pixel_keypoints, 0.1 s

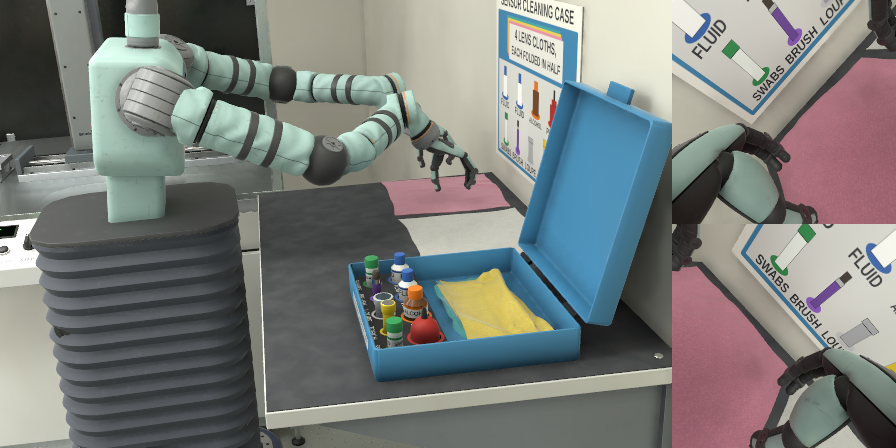R 251 -85 1753, 10 93 34, 99 -12 4, 51, tips 13 8 105, 18 71 106, 3 71 105. L 235 -148 1922, 11 93 34, -99 13 -4, 50, tips 13 -8 105, 18 -71 105, 3 -71 105. Base. Camera 591, -7 -94 -34

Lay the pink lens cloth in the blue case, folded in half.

R612366507598449507633443507t500497500i500503500m500503500 L596336509583413509614408508t500503500i500497500m500497500 B500500500
